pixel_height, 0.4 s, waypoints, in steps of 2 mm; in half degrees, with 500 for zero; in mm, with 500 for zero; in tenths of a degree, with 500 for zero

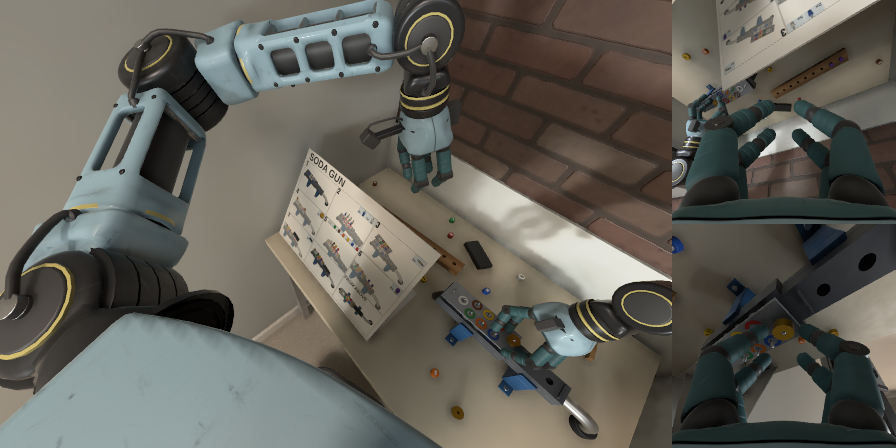R 350 524 103, -35 94 0, 2 1 -100, 30, tips 19 -23 131, 19 23 131, -19 23 131, -19 -23 131. L 153 286 323, 27 96 5, -17 0 99, 19, tips 19 18 131, 19 -18 131, -19 -17 131, -19 17 131. Base. Camera 1497, 0 80 60, 100 0 0

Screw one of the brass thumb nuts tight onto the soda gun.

R508338486499504500486t500507500i500493500m500493500r500507500 L421175605500500500501t500500500i500500500m500500500r500500500 B500500500
